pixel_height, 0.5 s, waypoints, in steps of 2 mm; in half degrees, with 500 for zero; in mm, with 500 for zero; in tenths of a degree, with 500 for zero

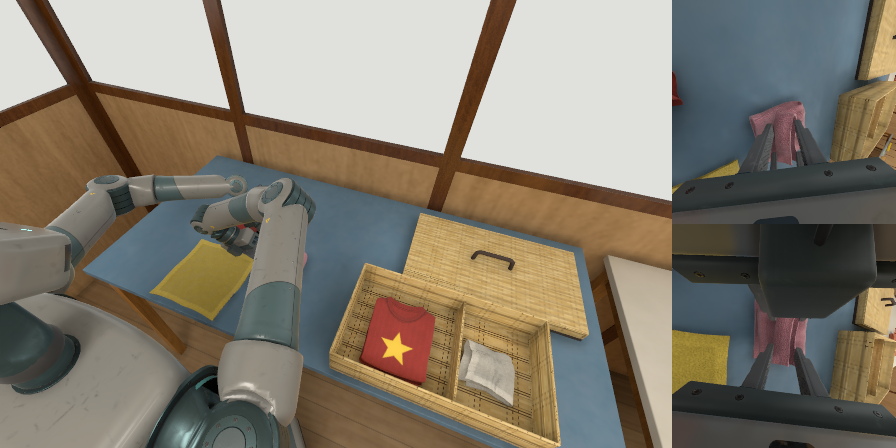R -204 827 608, 63 77 -3, 73 -61 -30, 39. L -181 826 677, 53 77 -36, 77 -62 -18, 40. Base. Camera 1658, 1 72 69, 100 -1 0

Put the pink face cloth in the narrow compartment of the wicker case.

R256251435508498525500 L266235435509503524500 B500500500
